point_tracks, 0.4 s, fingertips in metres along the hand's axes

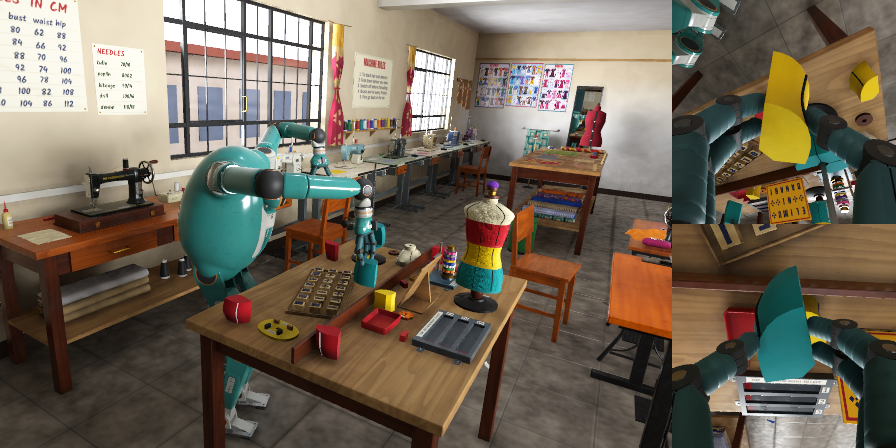R 96 117 1522, 5 97 22, 43 -22 88, 36, tips 0 -27 145, 12 24 146, -12 29 146. L -70 -181 2165, 6 99 9, 87 -10 48, 29, tips 0 24 145, 12 -20 145, -12 -23 147. Base. Camera 1492, 5 -96 -27
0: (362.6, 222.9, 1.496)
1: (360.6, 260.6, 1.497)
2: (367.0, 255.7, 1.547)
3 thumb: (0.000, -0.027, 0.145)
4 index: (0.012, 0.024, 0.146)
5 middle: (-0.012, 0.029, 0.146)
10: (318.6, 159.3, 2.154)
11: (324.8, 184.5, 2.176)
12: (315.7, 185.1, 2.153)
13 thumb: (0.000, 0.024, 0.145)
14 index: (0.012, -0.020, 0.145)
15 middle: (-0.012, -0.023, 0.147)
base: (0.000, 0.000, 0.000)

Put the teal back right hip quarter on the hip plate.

0: (365.7, 213.2, 1.603)
1: (367.1, 247.6, 1.613)
2: (367.5, 244.2, 1.653)
3 thumb: (0.000, -0.012, 0.140)
4 index: (0.012, 0.016, 0.143)
5 middle: (-0.012, 0.013, 0.142)
10: (318.6, 159.1, 2.154)
11: (323.5, 184.5, 2.173)
12: (317.1, 184.9, 2.156)
13 thumb: (0.000, 0.009, 0.141)
14 index: (0.012, -0.011, 0.142)
15 middle: (-0.012, -0.009, 0.142)
